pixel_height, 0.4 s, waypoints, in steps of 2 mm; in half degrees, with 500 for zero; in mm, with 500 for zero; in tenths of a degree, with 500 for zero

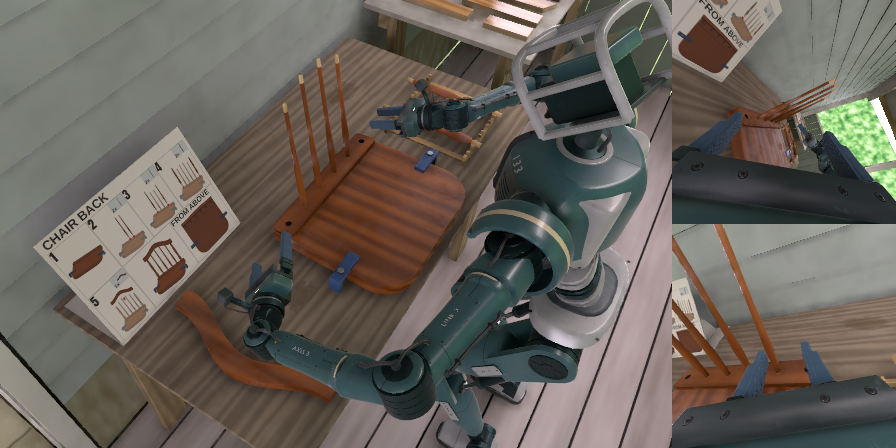R 122 1038 1200, -87 34 35, 39 4 92, 46. L -126 1004 731, -2 8 100, 57 -82 7, 110. Base. Camera 1951, 1 78 63, 100 -1 0

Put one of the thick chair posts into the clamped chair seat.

R402111447477505453500 L270253473 B500500500
